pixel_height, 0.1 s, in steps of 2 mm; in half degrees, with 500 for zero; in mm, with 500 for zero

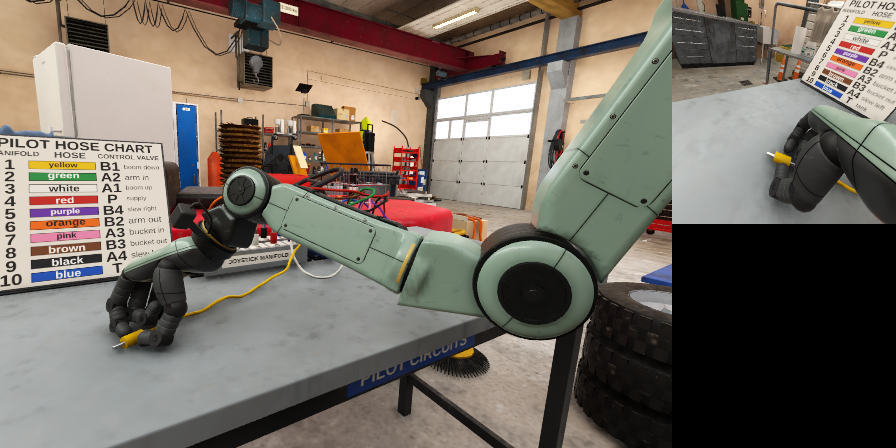R -267 253 423, -17 92 -35, -89 0 45, 11, tips 23 35 128, 23 77 130, 8 53 90, -13 49 80. Camera 1100, 1 18 98, 100 -4 0

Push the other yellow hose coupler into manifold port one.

R134344423500500500501t500499501i499501500m500500500r500500499
